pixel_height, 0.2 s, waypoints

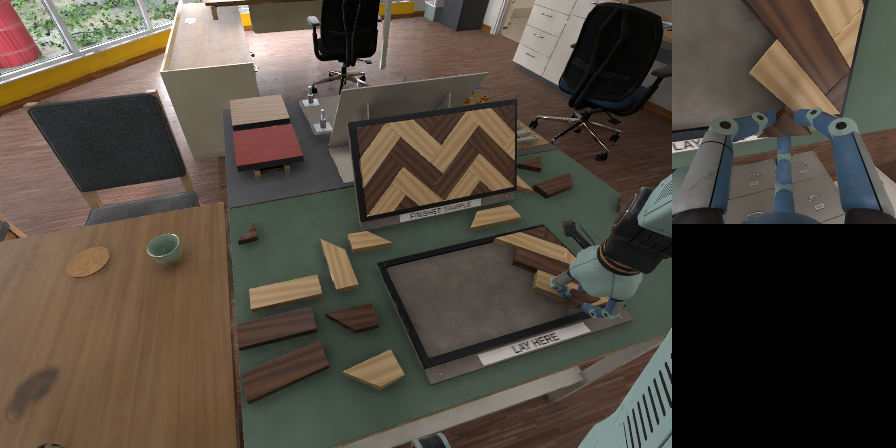R 469 535 318, 21 97 15, 95 -16 -26, 26, tips 0 -19 146, 18 11 147, -19 11 147. Base. Camera 601, 0 72 69, 100 0 0

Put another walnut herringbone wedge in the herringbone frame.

R576295067504499502485t500503499i495497498m506496498 B500500500
